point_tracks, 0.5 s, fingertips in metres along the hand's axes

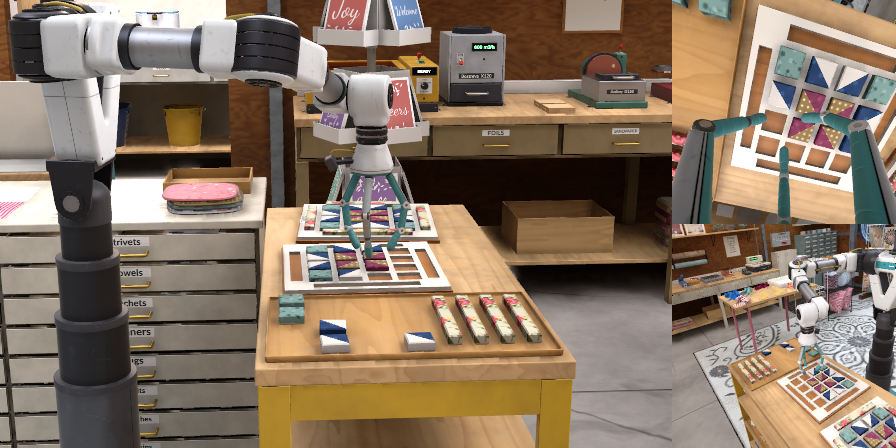R 69 43 1938, 1 97 26, 19 -25 95, 61, tips 0 -37 199, 32 18 199, -32 18 199. Base. Camera 605, -1 -97 -25
0: (370.8, 184.5, 1.907)
1: (367.5, 251.1, 1.900)
2: (374.2, 239.7, 1.976)
3 thumb: (0.000, -0.037, 0.199)
4 index: (0.032, 0.018, 0.199)
5 middle: (-0.032, 0.018, 0.199)
base: (0.000, 0.000, 0.000)

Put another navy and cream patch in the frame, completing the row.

0: (357.6, 199.0, 1.782)
1: (353.9, 270.5, 1.774)
2: (360.9, 257.5, 1.851)
4 index: (0.032, 0.019, 0.199)
